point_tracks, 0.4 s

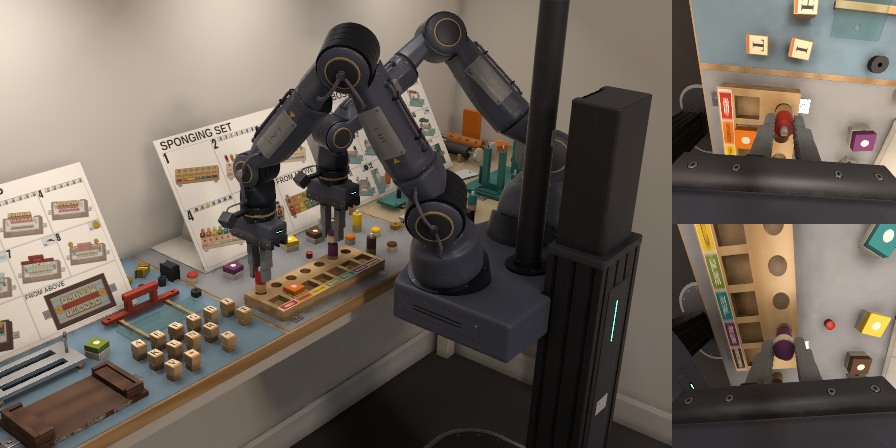R -7 19 1860, 0 92 40, -75 -27 61, 24. L -149 97 1719, 0 92 40, -75 -27 61, 21. Base. Camera 840, 1 -92 -40
0: (331.8, 179.5, 1.812)
1: (339.7, 234.8, 1.847)
2: (324.3, 229.2, 1.873)
10: (257.5, 216.3, 1.671)
11: (252.3, 269.1, 1.731)
12: (266.6, 275.3, 1.706)
base: (0.000, 0.000, 0.000)

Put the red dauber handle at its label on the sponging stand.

0: (331.9, 185.8, 1.817)
1: (335.5, 239.3, 1.859)
2: (328.4, 236.7, 1.871)
10: (257.6, 222.7, 1.675)
11: (255.9, 276.7, 1.729)
12: (263.0, 279.8, 1.717)
